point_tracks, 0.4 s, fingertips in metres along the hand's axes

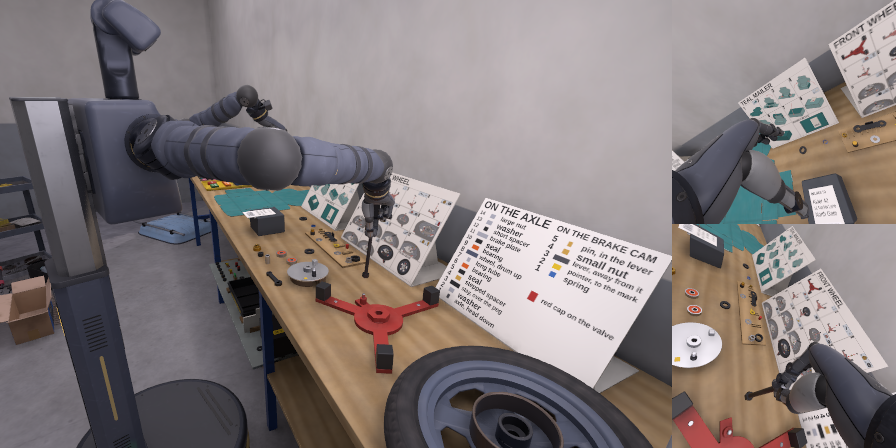R 91 21 951, -1 94 34, 20 -34 92, 0, tips 15 38 124, 23 47 125, 6 54 126, -10 43 56, -22 42 51. L -219 -272 1358, -2 94 33, -75 21 -63, 96, tips 15 12 123, 21 -106 124, 4 -106 125, -13 -107 122, -28 -104 102. Base. Camera 523, 2 -94 -34
0: (371.8, 186.8, 0.909)
1: (369.3, 232.5, 0.941)
2: (370.2, 229.8, 0.960)
3 thumb: (0.015, 0.038, 0.124)
4 index: (0.023, 0.047, 0.125)
5 middle: (0.006, 0.054, 0.126)
6 ring: (-0.010, 0.043, 0.056)
7 little: (-0.022, 0.042, 0.051)
10: (275.5, 117.5, 1.318)
11: (263.2, 152.0, 1.321)
12: (289.4, 149.4, 1.394)
13 thumb: (0.015, 0.012, 0.123)
14 index: (0.021, -0.106, 0.124)
15 middle: (0.004, -0.106, 0.125)
16 ring: (-0.013, -0.107, 0.122)
17 little: (-0.028, -0.104, 0.102)
base: (0.000, 0.000, 0.000)

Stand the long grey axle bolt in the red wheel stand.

0: (381.5, 203.4, 0.816)
1: (378.6, 253.7, 0.847)
2: (378.5, 250.2, 0.866)
3 thumb: (0.016, 0.047, 0.121)
4 index: (0.023, 0.045, 0.124)
5 middle: (0.006, 0.050, 0.124)
10: (275.4, 117.4, 1.317)
11: (263.2, 152.0, 1.321)
12: (289.4, 149.3, 1.394)
